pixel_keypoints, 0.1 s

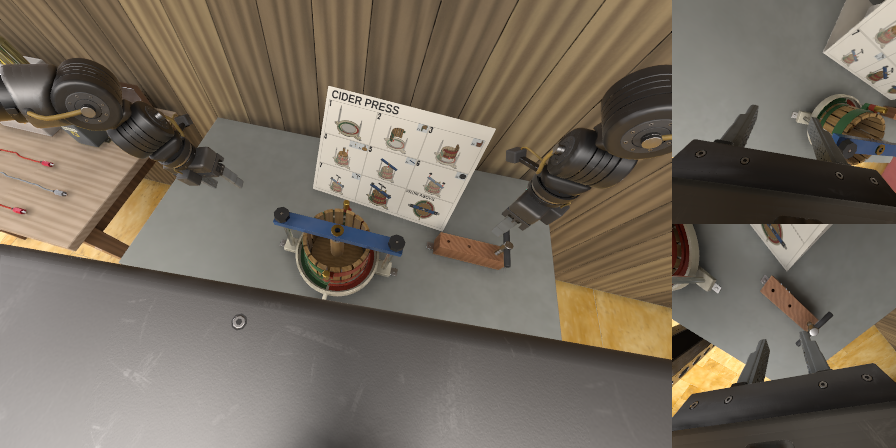R 369 -1 563, 0 45 89, 77 -57 29, 43. L -274 -102 641, 31 30 90, 94 4 -34, 70. Base. Camera 1498, 0 -46 -89

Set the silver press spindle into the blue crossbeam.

R716456507664510510685492502 L349399500 B500500500
